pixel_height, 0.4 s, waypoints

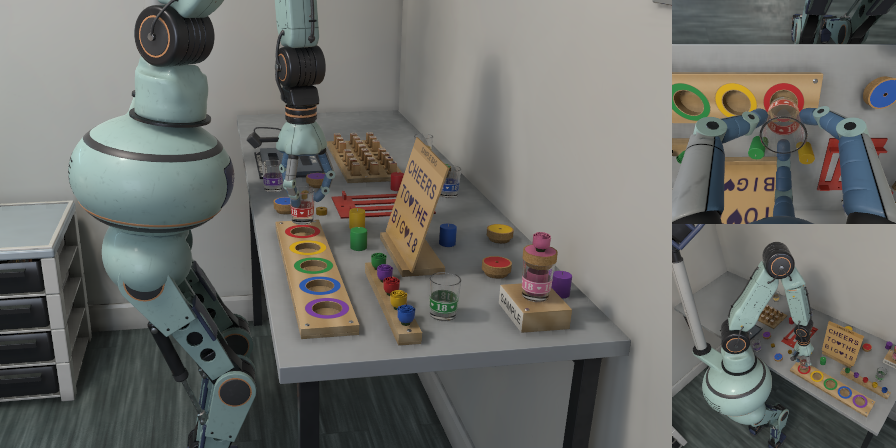R -62 499 1414, 0 100 1, 36 -1 93, 42, tips 0 -29 146, 25 14 146, -25 14 146. Base. Camera 594, 0 37 93, 100 -1 0

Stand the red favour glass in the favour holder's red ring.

R301197089500500500485t500515494i479489490m521489490 B500500500
